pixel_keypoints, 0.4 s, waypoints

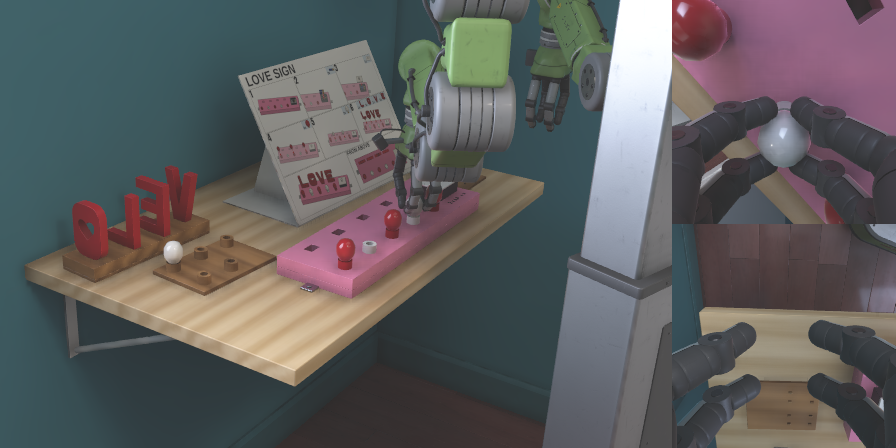R 416 -207 1920, -4 92 40, -49 33 -81, 30, tips 18 -23 146, 18 23 147, -18 23 146, -18 -23 147. L 143 -38 1759, -5 92 39, -34 -38 86, 7, tips 19 11 147, 18 -12 147, -18 -11 146, -18 11 146. Base. Camera 732, 4 -92 -40

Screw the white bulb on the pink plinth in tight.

R714255500711339499704347501i500500500m500501500r500500500 L582373499579465498574470502t499493497i500511496m500508496r500492497 B500500500
